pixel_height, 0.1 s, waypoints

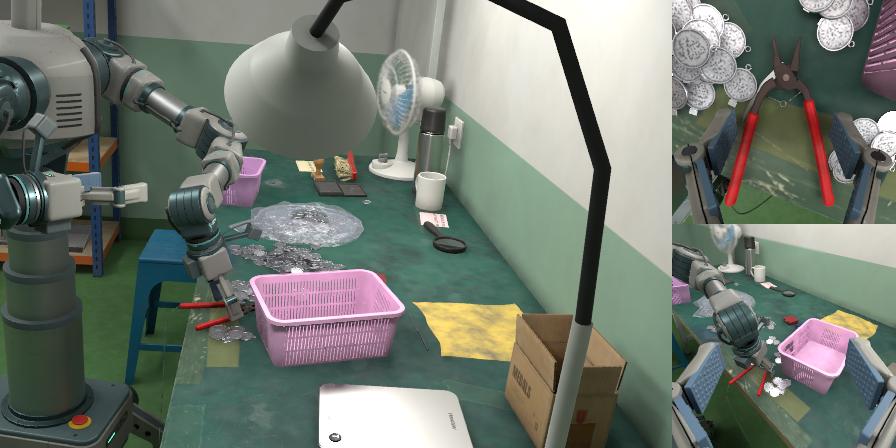R -277 323 973, 63 7 78, 78 -10 -62, 96. L -153 626 1223, 29 94 16, 46 1 -89, 77. Camera 643, 3 34 94, 100 -8 0

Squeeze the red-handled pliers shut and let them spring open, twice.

R121185321500500500500 L227304018500501500481
